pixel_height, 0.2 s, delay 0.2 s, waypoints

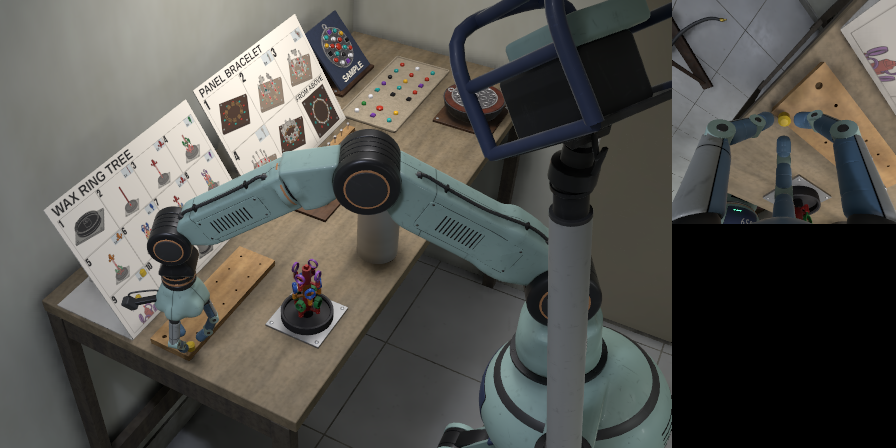R -263 1137 1001, -1 100 1, 25 -1 97, 27, tips 0 -22 146, 19 11 146, -19 10 147. Base. Camera 1186, 1 65 76, 100 -1 0

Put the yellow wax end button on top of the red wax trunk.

R188341034500500500499t500500500i500500500m500500500 B500500500
